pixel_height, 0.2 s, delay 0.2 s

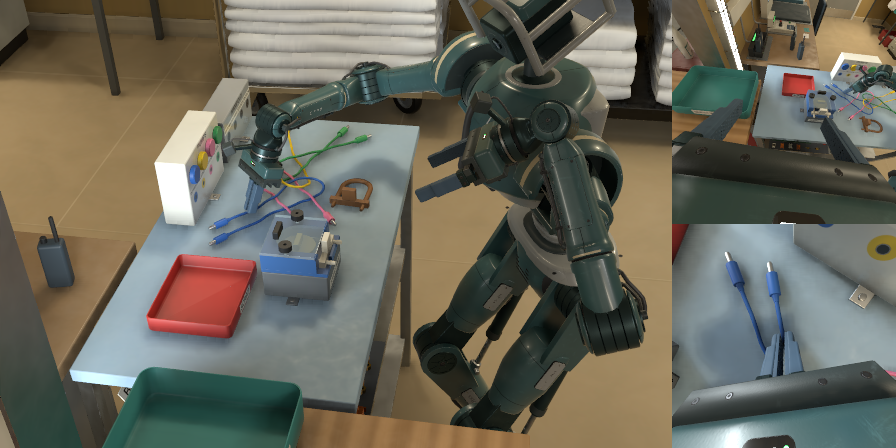R -240 1165 1645, -31 93 -21, -55 1 84, 5. L 117 787 1177, -85 51 15, 24 12 96, 110. Base. Camera 1189, -2 60 80, 100 4 0

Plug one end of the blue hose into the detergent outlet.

R258206020500503500501 B500500500
